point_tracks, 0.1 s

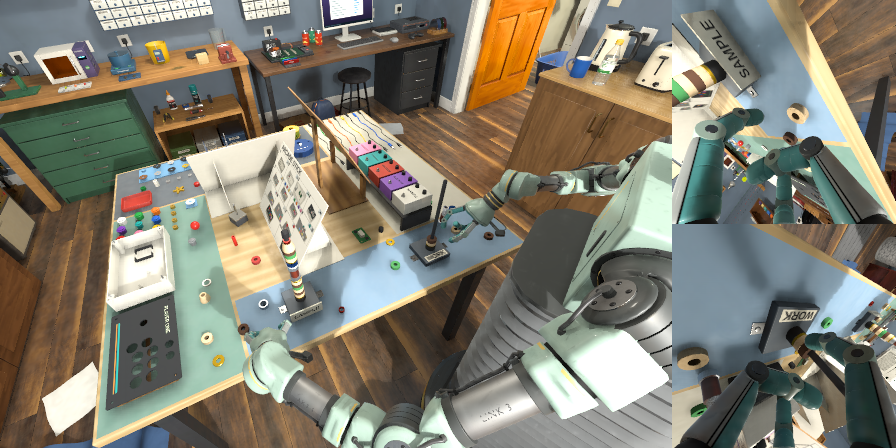R 388 32 1053, -59 63 50, -79 -31 -53, 51, tips 0 29 102, 31 18 147, -31 18 147. L -174 306 848, -17 11 98, 28 96 -6, 50, tips 0 -29 103, 31 -17 147, -31 -18 146. Base. Camera 857, -5 -71 -70
0: (480.6, 209.2, 0.993)
1: (457.2, 235.8, 1.072)
2: (444.7, 229.5, 1.034)
3: (0.000, 0.029, 0.102)
4: (0.031, 0.018, 0.147)
5: (-0.031, 0.018, 0.147)
10: (269.0, 349.3, 0.730)
11: (274.1, 349.6, 0.846)
12: (267.0, 324.0, 0.850)
13: (0.000, -0.029, 0.103)
14: (0.031, -0.017, 0.147)
15: (-0.031, -0.018, 0.146)
base: (0.000, 0.000, 0.000)

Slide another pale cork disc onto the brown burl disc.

0: (480.7, 209.3, 0.993)
1: (457.2, 235.8, 1.072)
2: (444.7, 229.5, 1.034)
5: (-0.031, 0.017, 0.147)
10: (265.4, 349.1, 0.733)
11: (270.6, 349.6, 0.848)
12: (263.3, 324.2, 0.852)
